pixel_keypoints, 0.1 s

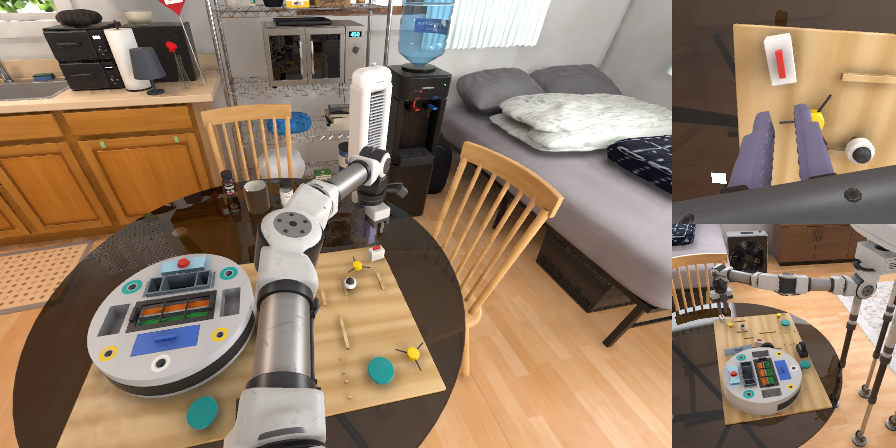R 87 34 863, 0 79 61, 47 54 -70, 18. Base. Camera 655, 0 -79 -61

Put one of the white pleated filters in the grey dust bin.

R542463513536511513542523513 B500500500
